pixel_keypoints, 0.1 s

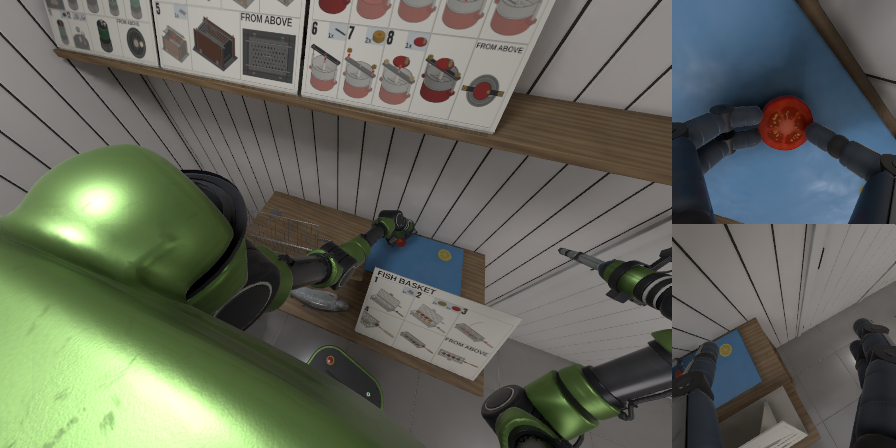R 613 113 518, 49 5 87, 68 60 -42, 126, tips 0 -75 146, 12 74 147, -12 74 147. L 296 81 1041, 10 54 84, 95 -31 9, 37, tips 0 27 128, 12 -27 130, -12 -27 130. Base. Camera 1822, 0 -57 -82

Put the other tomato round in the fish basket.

R797584499727541499801606499t500500500i500500500m500500500 L562502447564516457556520462t500495498i500503499m500504499 B500500500
